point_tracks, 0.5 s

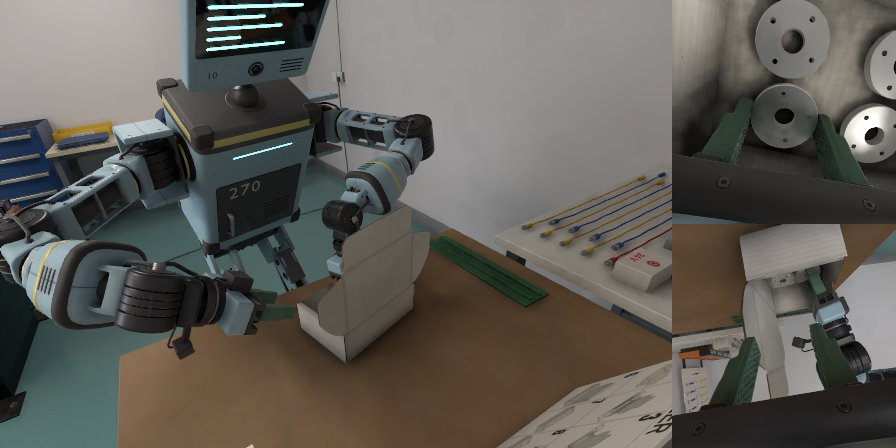R -96 136 599, 65 20 73, -68 -29 68, 46. L 58 174 858, 21 92 34, -72 38 -58, 55. Base. Camera 575, -9 -88 -46
0: (213.6, 300.8, 0.511)
1: (289.3, 312.5, 0.577)
2: (267.0, 295.2, 0.621)
10: (349.1, 250.9, 0.817)
11: (348.1, 303.2, 0.836)
12: (369.4, 287.6, 0.880)
base: (0.000, 0.000, 0.000)

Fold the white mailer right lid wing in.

0: (214.8, 303.0, 0.506)
1: (291.0, 314.6, 0.572)
2: (268.5, 297.0, 0.617)
10: (349.4, 253.0, 0.821)
11: (346.8, 306.1, 0.837)
12: (371.1, 288.3, 0.886)
